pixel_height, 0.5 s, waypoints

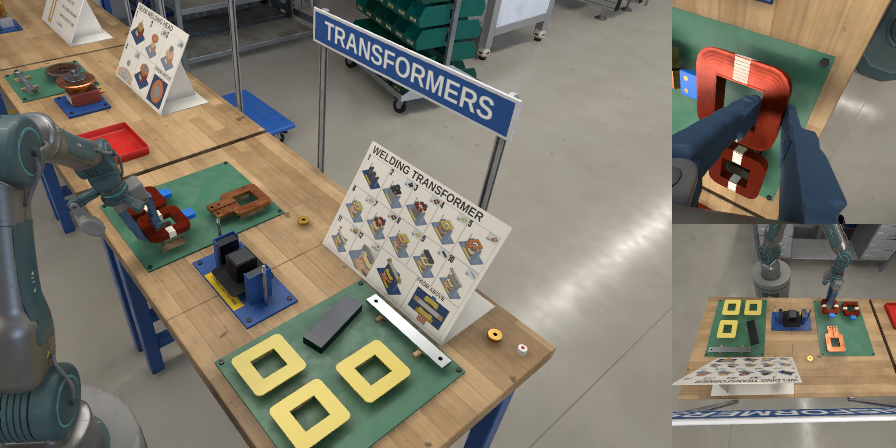R -449 880 1014, 20 97 15, -75 25 -61, 29. Base. Camera 929, 3 63 77, 100 -4 0

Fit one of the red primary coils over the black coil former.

R153217128501500499471 B500500500
